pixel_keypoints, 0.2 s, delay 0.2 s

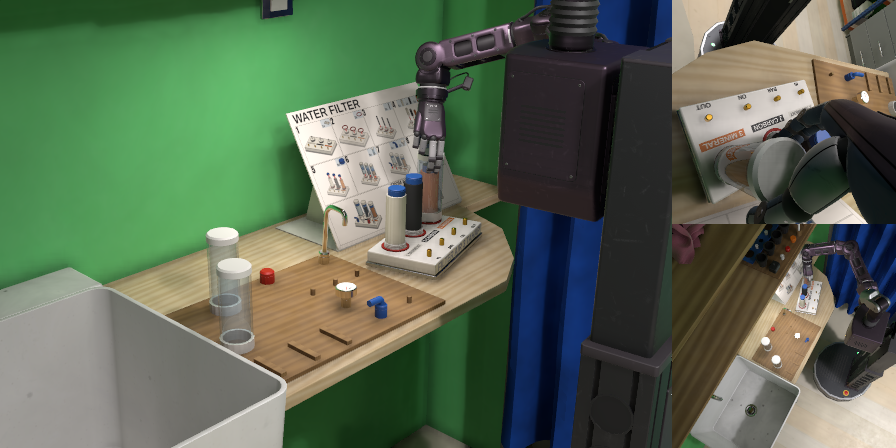R 198 -138 1894, -9 77 63, 0 63 -77, 66, tips 13 0 104, 20 78 105, 5 79 105, -8 34 56, -18 33 50. Base. Camera 733, 0 -93 -36

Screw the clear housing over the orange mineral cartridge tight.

R603326500592384498595416502t500505500i500495500m500495500r500500500l501500499 B500500500
